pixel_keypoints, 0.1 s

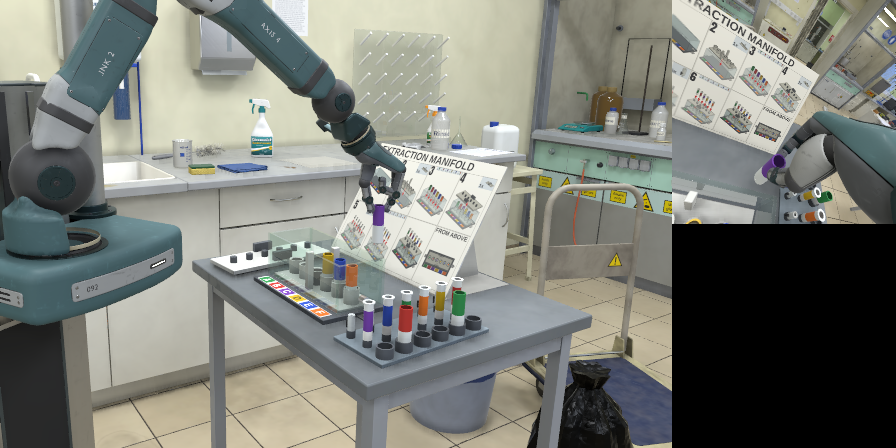R 85 -35 1229, -7 92 39, 96 -5 29, 8, tips 15 30 124, 15 61 125, 7 44 64. Base. Camera 464, 3 -97 -25

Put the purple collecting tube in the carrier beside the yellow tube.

R522381522512469521521468521t501510498i501490497m500501499 B500500500
